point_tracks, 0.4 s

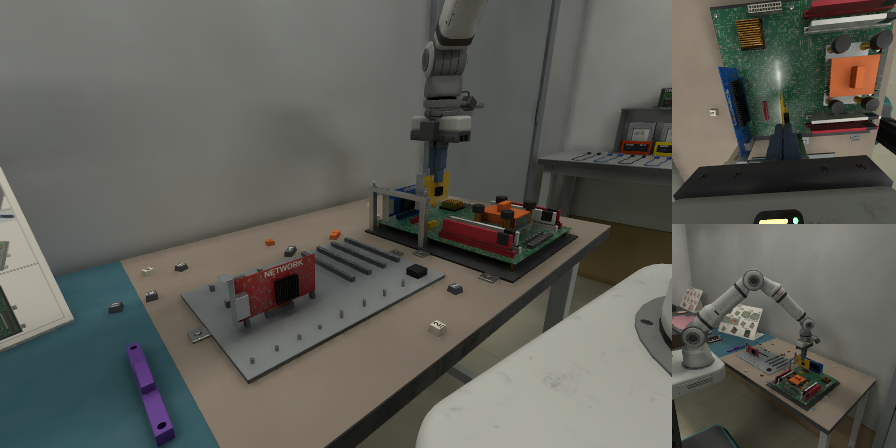R 212 -101 720, 3 95 32, 64 23 -74, 1. Base. Camera 268, -3 -95 -32
0: (439.5, 115.6, 0.681)
1: (431.3, 174.6, 0.727)
2: (439.6, 175.9, 0.712)
base: (0.000, 0.000, 0.000)

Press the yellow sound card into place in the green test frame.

0: (438.6, 128.9, 0.689)
1: (430.6, 186.5, 0.735)
2: (438.6, 187.9, 0.720)
